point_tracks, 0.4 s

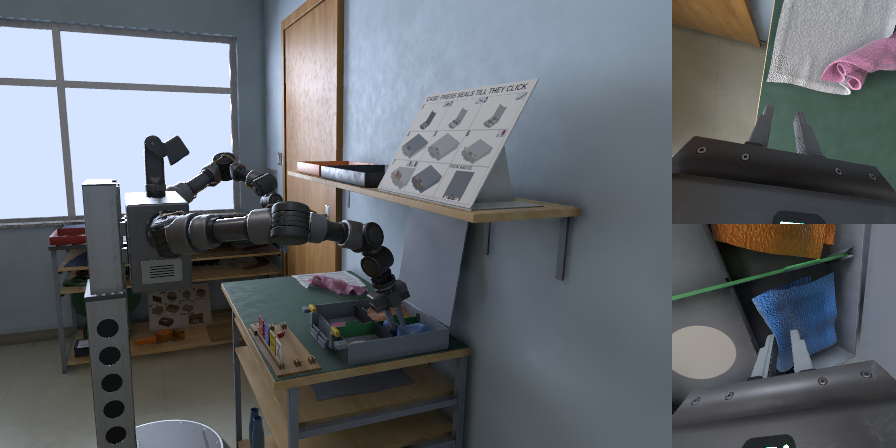R 182 296 1441, 31 91 28, 88 -39 27, 20. L -218 105 2072, 23 95 21, 34 12 -93, 30. Base. Camera 1381, 1 -99 -17
0: (385.1, 287.7, 1.408)
1: (391.0, 326.0, 1.436)
2: (402.4, 320.0, 1.447)
10: (276.4, 221.0, 2.047)
11: (285.2, 248.8, 2.049)
12: (282.3, 246.8, 2.095)
base: (0.000, 0.000, 0.000)

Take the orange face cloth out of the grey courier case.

0: (384.9, 286.6, 1.407)
1: (390.8, 324.9, 1.435)
2: (402.2, 318.9, 1.446)
10: (276.4, 221.0, 2.046)
11: (285.2, 248.8, 2.049)
12: (282.3, 246.8, 2.095)
